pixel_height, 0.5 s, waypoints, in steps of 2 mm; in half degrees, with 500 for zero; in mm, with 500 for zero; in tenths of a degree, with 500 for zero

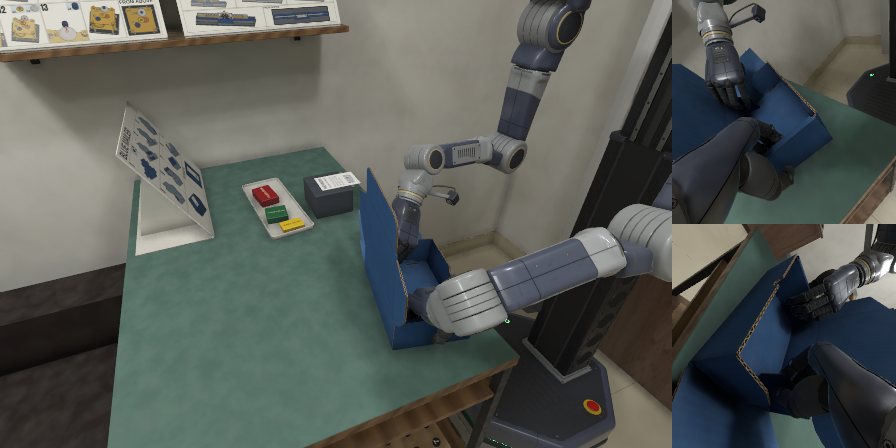R 98 546 640, -50 86 -1, 3 0 -100, 0, tips 18 43 123, 21 56 126, 2 50 124, -11 46 121, -27 50 109. L 164 555 441, 0 100 0, 8 0 -100, 25, tips 16 -40 121, 21 -80 125, 4 -80 125, -12 -78 122, -28 -78 109. Base. Camera 1387, -1 57 82, 100 2 0

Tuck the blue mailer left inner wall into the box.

R384259420500501500500t502536478i498476488m504490494r501495497l501500500 L434338415500500500481t501492497i500513498m500505499r500504500l500502500 B500500500
